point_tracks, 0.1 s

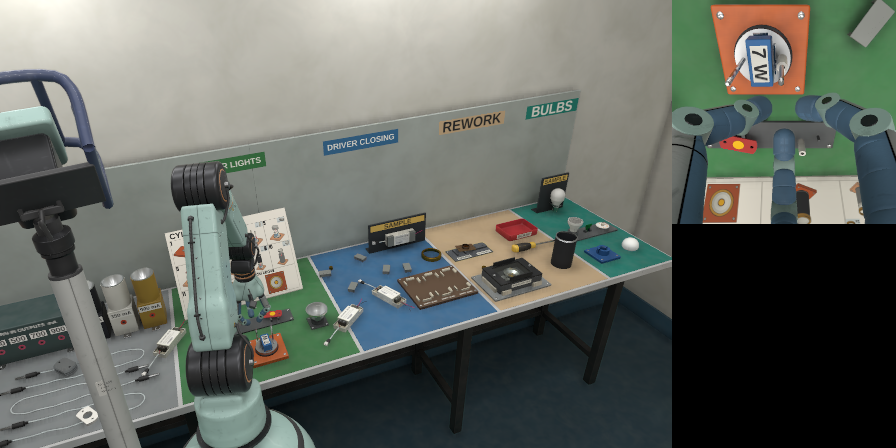R -248 278 1463, 5 87 49, -98 -5 18, 22, tips 0 -19 146, 16 9 146, -16 10 146. Base. Camera 1082, -5 -87 -49
0: (245.8, 284.1, 1.404)
1: (258.2, 317.2, 1.459)
2: (244.8, 316.0, 1.467)
3: (0.000, -0.019, 0.146)
4: (0.016, 0.009, 0.146)
5: (-0.016, 0.010, 0.146)
base: (0.000, 0.000, 0.000)

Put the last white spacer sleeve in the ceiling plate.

0: (239.1, 275.2, 1.442)
1: (252.1, 307.9, 1.497)
2: (237.8, 306.8, 1.505)
3: (0.000, -0.021, 0.146)
4: (0.018, 0.010, 0.146)
5: (-0.018, 0.011, 0.146)
